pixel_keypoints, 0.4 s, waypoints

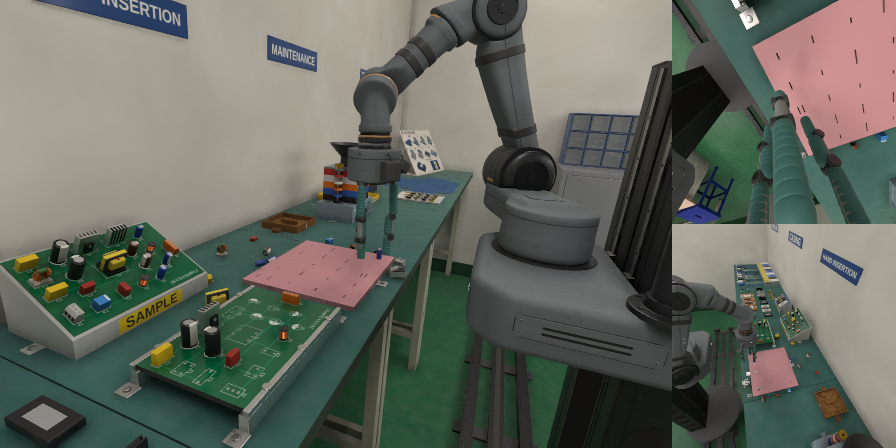R 69 47 771, -2 96 26, -100 -4 9, 50. Base. Camera 353, 5 -96 -28

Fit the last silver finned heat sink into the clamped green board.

R566448576577529581545527572
